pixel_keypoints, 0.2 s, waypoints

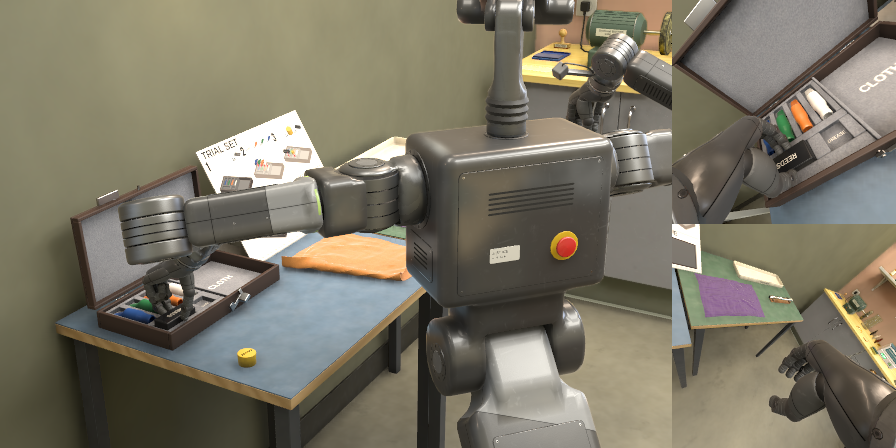R 516 -181 1966, 2 92 38, -12 -38 92, 36, tips 15 21 125, 21 72 125, 4 73 125, -12 73 122, -27 75 109. L -309 168 1781, 2 93 38, 86 18 -48, 28, tips 15 -25 124, 23 -68 125, 6 -68 125, -10 -43 56, -22 -42 51. Base. Camera 862, -2 -93 -37

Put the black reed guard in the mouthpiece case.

R745288500746377500736365500t500500500i500499500r500500500l500500500 L334544500347632502332626498t501501500i500500500m500500500r500500500l501501501 B500500500
